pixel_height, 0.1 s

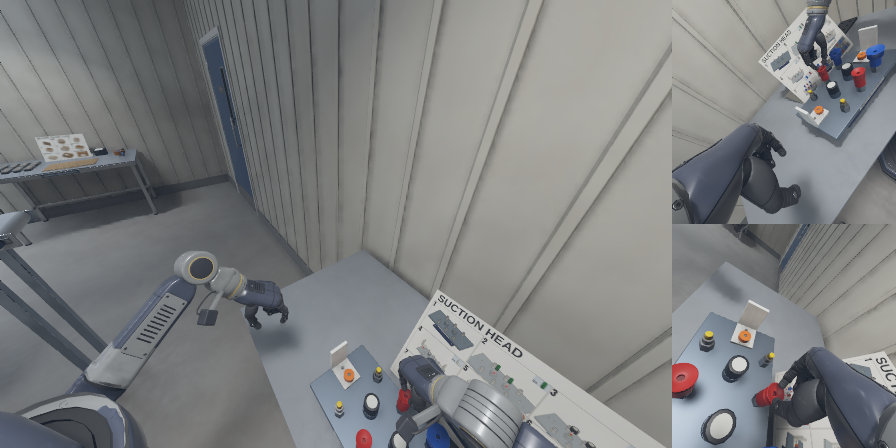R 165 600 223, 0 100 0, -26 0 97, 6, tips 15 31 124, 15 62 125, 6 44 74, -10 40 66, -21 39 59. L -169 524 352, 0 100 0, -96 0 -27, 29, tips 15 -16 124, 15 -77 125, 6 -44 74, -10 -40 66, -21 -39 60. Base. Camera 765, 0 54 84, 100 0 0

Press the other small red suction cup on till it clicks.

R407393163500500500499t500500500i500499500m500500499r500500499l500500499 L270321242500500500501t500500500i500499500m500501500r500500500l500500500 B500500500
